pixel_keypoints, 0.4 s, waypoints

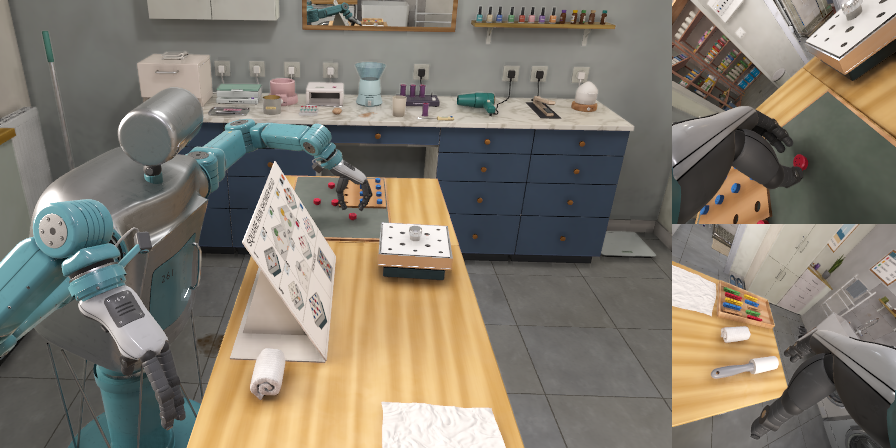R -234 208 741, -1 90 44, 71 32 -63, 96, tips 15 -12 123, 21 106 124, 4 106 125. L 49 -55 1709, 0 90 44, -100 3 -7, 33, tips 15 -22 125, 24 -70 126, 6 -71 125. Base. Camera 1588, 1 -90 -44

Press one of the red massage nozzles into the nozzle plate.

L516413500509471500523470500t500496499i500503500m500504499 B500500500
